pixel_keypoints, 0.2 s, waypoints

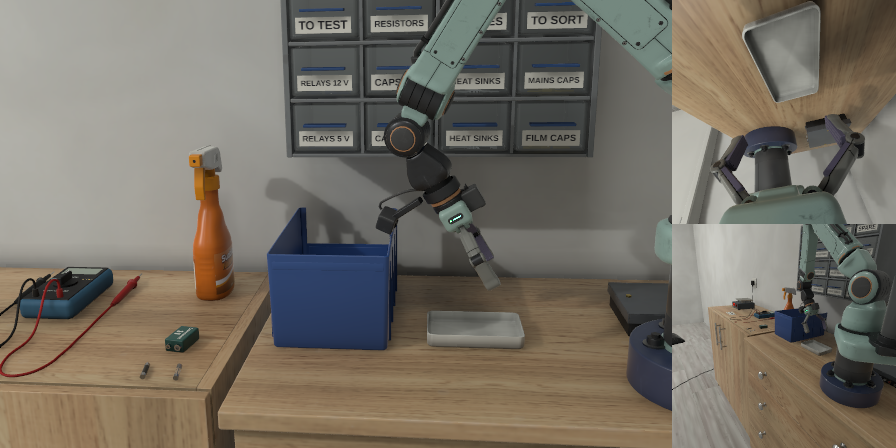R 191 60 924, 53 83 16, 13 -27 96, 92. Camera 403, -2 -96 -27

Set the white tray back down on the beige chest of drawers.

R605441491658588490652544491
